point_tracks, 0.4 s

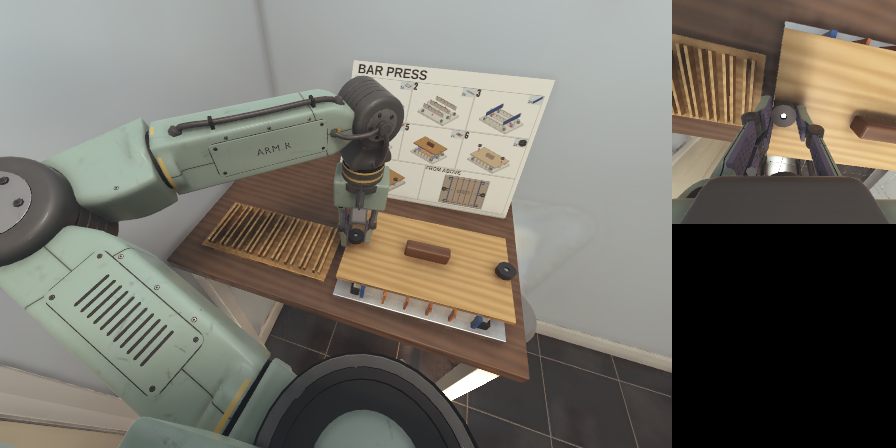R 40 18 539, -1 65 76, 99 10 -7, 29. Base. Head 14 50. Camera 1345, 0 -65 -76
0: (360.1, 185.7, 0.448)
1: (342.8, 230.8, 0.541)
2: (368.2, 233.3, 0.537)
base: (0.000, 0.000, 0.000)
head: (0.239, 0.865)

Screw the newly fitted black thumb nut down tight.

0: (359.4, 186.0, 0.447)
1: (348.5, 225.8, 0.549)
2: (361.6, 238.6, 0.529)
